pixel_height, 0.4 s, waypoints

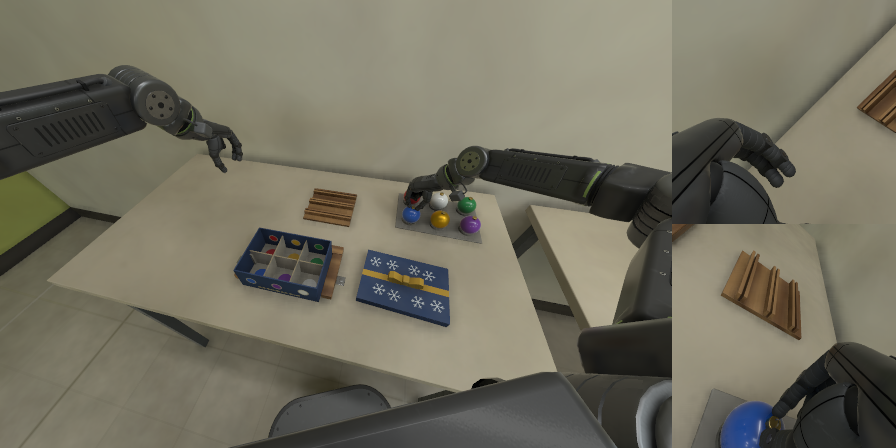R 230 460 478, 0 100 0, -82 0 57, 3, tips 13 28 104, 13 52 106, 5 37 62, -8 34 56, -18 33 50. L -254 305 468, 0 100 0, -29 0 -96, 38, tips 13 -14 104, 20 -64 105, 5 -64 105, -8 -34 56, -18 -33 50. Base. Camera 527, 0 75 66, 100 0 0

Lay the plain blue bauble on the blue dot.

R415193114500500500497t500508498i501491498m500500497r500500496l501500498 L229161222500500500501t500500500i500500500m500501500r500500501l500500500 B500500500
